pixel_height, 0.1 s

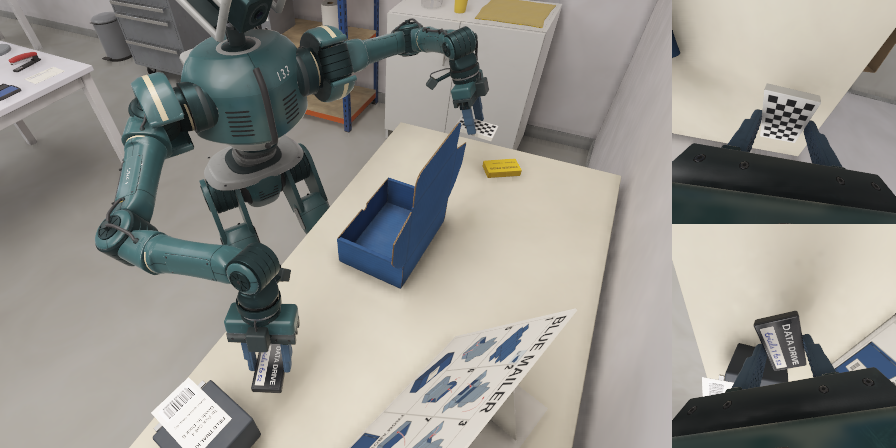R -158 682 344, -3 97 -23, 100 1 -7, 51. L 326 615 960, 30 94 -17, 49 0 87, 59. Base. Camera 762, -4 71 70, 100 6 0

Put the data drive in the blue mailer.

R263334114497484500491 L474122148500500500491 B500500500
